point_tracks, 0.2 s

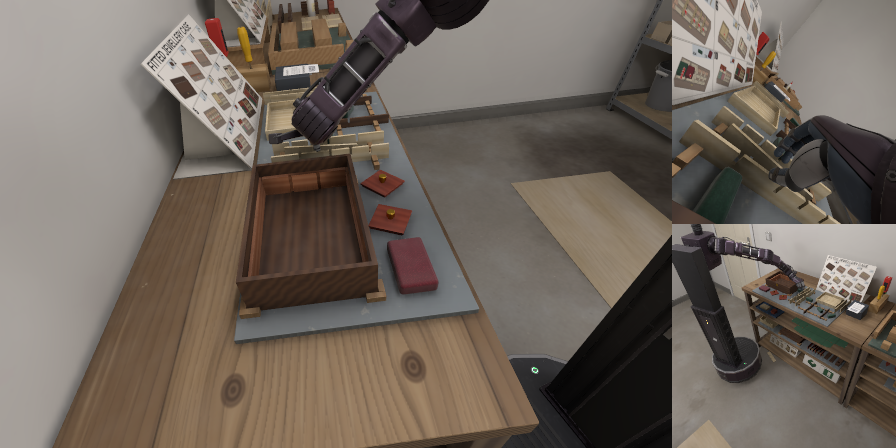R -42 -182 769, 5 43 90, -6 -90 43, 13, tips 12 26 105, 20 52 105, 6 52 105, -8 34 55, -18 33 50. Base. Camera 1319, -7 -73 -68
0: (309.7, 101.4, 0.661)
1: (316.4, 147.6, 0.762)
2: (315.9, 135.6, 0.777)
3: (0.012, 0.026, 0.105)
4: (0.020, 0.052, 0.105)
5: (0.006, 0.052, 0.105)
6: (-0.008, 0.034, 0.055)
7: (-0.018, 0.033, 0.050)
base: (0.000, 0.000, 0.000)

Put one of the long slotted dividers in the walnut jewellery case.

0: (310.7, 108.5, 0.670)
1: (317.3, 153.2, 0.771)
2: (316.7, 141.3, 0.786)
4: (0.020, 0.053, 0.106)
5: (0.005, 0.052, 0.105)
7: (-0.017, 0.033, 0.049)
